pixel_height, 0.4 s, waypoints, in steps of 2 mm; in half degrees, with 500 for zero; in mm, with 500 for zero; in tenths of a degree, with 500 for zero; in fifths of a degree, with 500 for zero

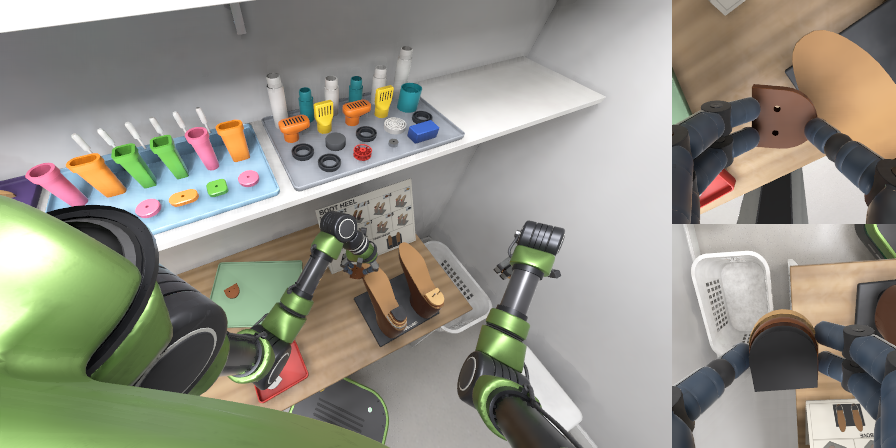R 537 727 347, 0 100 0, -90 0 -44, 40, tips 0 -29 145, 12 28 146, -12 28 146. L 72 761 361, -1 100 0, 97 1 -23, 30, tips 0 23 145, 12 -25 147, -12 -24 147. Base. Head 22 54. Camera 1828, 0 81 58, 100 0 0

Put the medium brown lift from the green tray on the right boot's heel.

R508268551500500500485t500514497i500488497m500488497 L403278538499563499485t500483494i500514496m500514496 B500500500 E499500
